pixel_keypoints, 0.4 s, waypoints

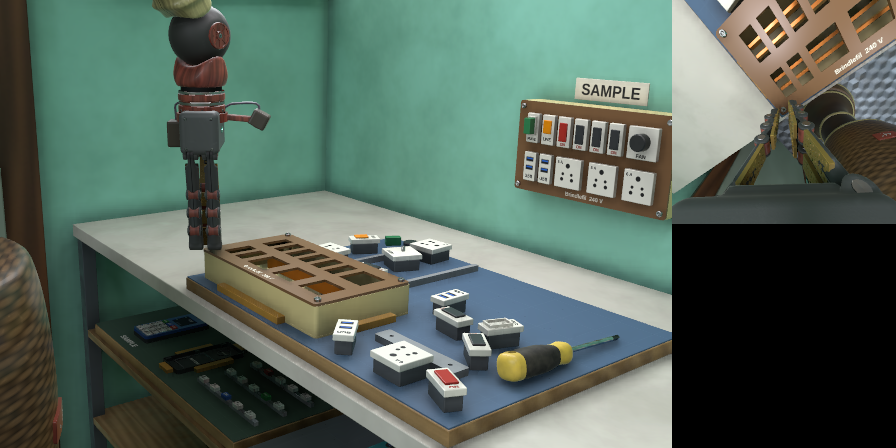R -186 14 1111, -1 97 26, 4 26 -96, 15. Camera 380, 2 -97 -25

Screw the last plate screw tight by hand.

R370393497367513492376520502
